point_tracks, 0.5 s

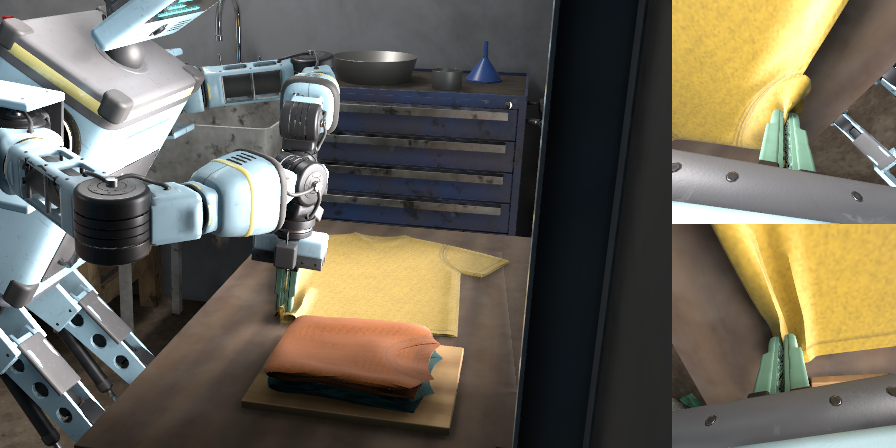R -82 126 1324, -11 94 33, 98 15 -11, 4. L -82 5 1589, -8 94 33, -98 -1 -22, 4. Base. Camera 575, 1 -95 -32
0: (290.6, 231.9, 1.284)
1: (276.6, 300.2, 1.325)
2: (290.9, 302.7, 1.323)
10: (296.7, 165.6, 1.549)
11: (286.5, 225.4, 1.587)
12: (298.7, 225.5, 1.592)
base: (0.000, 0.000, 0.000)

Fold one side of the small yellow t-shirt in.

0: (305.8, 228.5, 1.278)
1: (284.9, 295.3, 1.320)
2: (298.4, 298.8, 1.318)
10: (321.6, 154.7, 1.534)
11: (306.8, 213.9, 1.574)
12: (319.0, 215.5, 1.576)
